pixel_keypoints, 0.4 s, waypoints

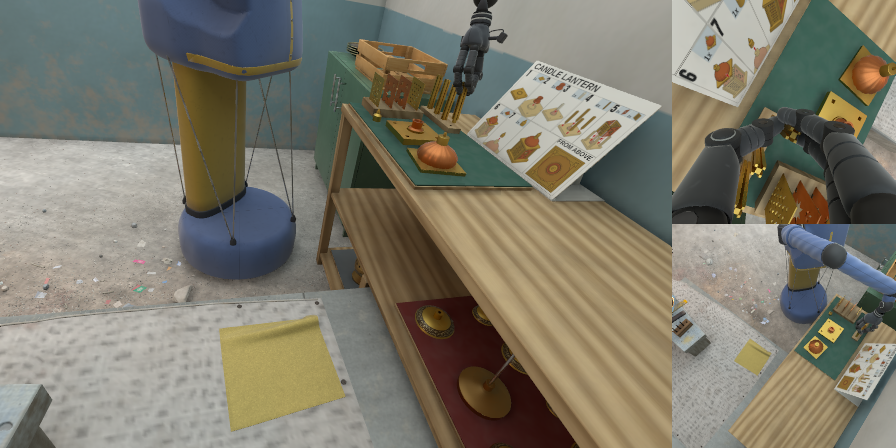R 416 -431 1087, -12 96 26, -70 11 -70, 0, tips 0 -11 175, 15 0 174, -15 17 179. Camera 1191, 16 -79 -59

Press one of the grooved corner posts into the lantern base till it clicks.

R634232413624299417622297415t500518491i500494497m500478491
